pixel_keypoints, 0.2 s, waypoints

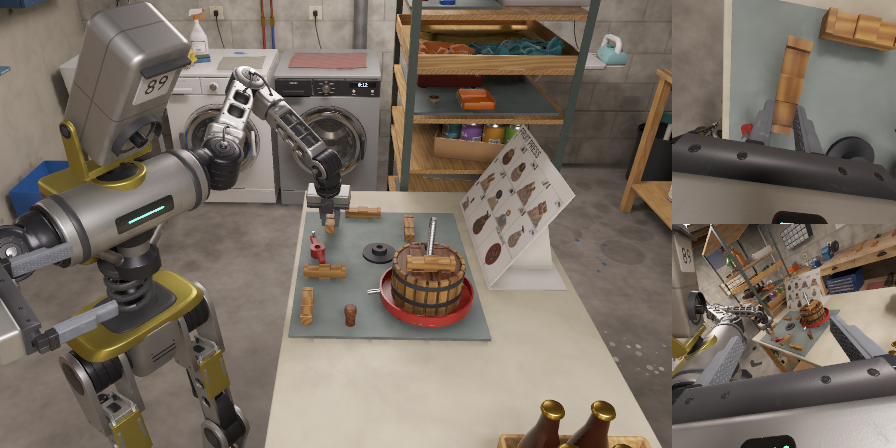R -320 72 688, 69 -32 64, 68 57 -45, 110. L -15 -8 1482, 4 66 75, 99 6 -11, 25. Base. Camera 836, 0 -85 -53

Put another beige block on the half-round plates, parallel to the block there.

R147644500 L499444472508493473501492473 B500500500
